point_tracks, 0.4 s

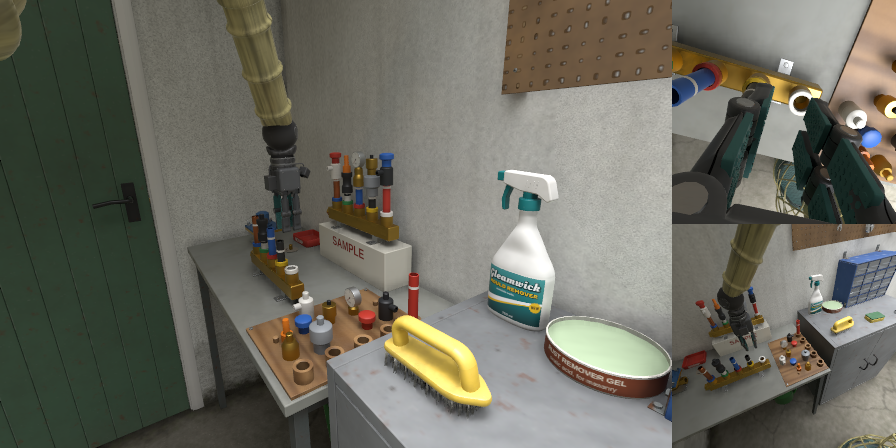R -127 -4 910, 5 96 28, 52 22 -83, 29. Camera 449, -4 -96 -28
0: (283.3, 176.6, 0.876)
1: (283.6, 219.7, 0.930)
2: (291.0, 223.7, 0.890)

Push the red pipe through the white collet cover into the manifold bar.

0: (313.4, 178.4, 0.823)
1: (311.4, 224.0, 0.878)
2: (321.5, 228.8, 0.833)
